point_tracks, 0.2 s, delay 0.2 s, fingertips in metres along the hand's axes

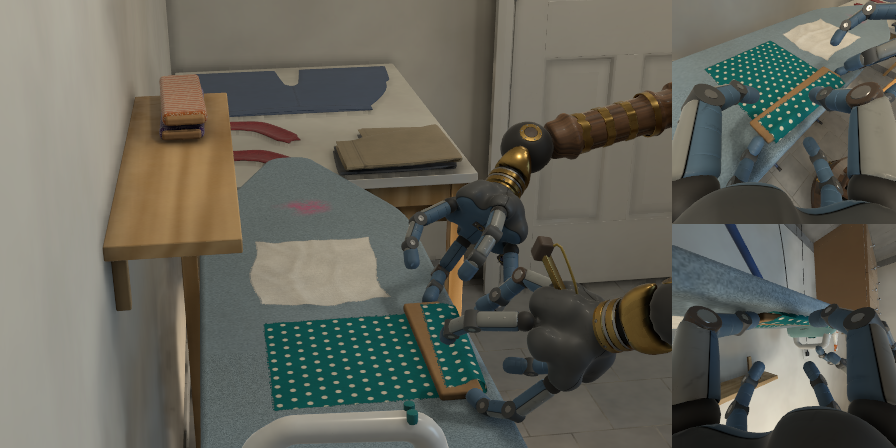R 162 85 1432, -49 73 -48, 33 -36 -87, 100, tips 0 -59 178, 60 0 178, 0 60 179, -60 0 179. L 187 159 1254, -66 23 71, 14 -90 42, 99, tips 0 60 179, 59 0 179, 2 -59 179, -59 0 179. Base. Camera 1563, -1 -92 -38
0: (482.7, 221.6, 1.490)
1: (430.6, 294.7, 1.484)
2: (466.1, 269.1, 1.380)
3 thumb: (0.000, -0.059, 0.178)
4 index: (0.060, 0.000, 0.178)
5 middle: (0.000, 0.060, 0.179)
6 ring: (-0.060, 0.000, 0.179)
10: (562.4, 334.6, 1.169)
11: (487.0, 305.2, 1.279)
12: (479.8, 395.3, 1.229)
13 thumb: (0.000, 0.060, 0.179)
14 index: (0.059, 0.000, 0.179)
15 middle: (0.002, -0.059, 0.179)
16 ring: (-0.059, 0.000, 0.179)
base: (0.000, 0.000, 0.000)

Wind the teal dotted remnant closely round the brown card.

0: (481.1, 223.6, 1.501)
1: (431.2, 296.4, 1.480)
2: (464.8, 258.4, 1.382)
3 thumb: (0.000, -0.060, 0.179)
10: (563.8, 344.0, 1.163)
11: (488.8, 299.3, 1.268)
12: (478.0, 393.3, 1.235)
14 index: (0.060, 0.000, 0.179)
15 middle: (-0.001, -0.060, 0.179)
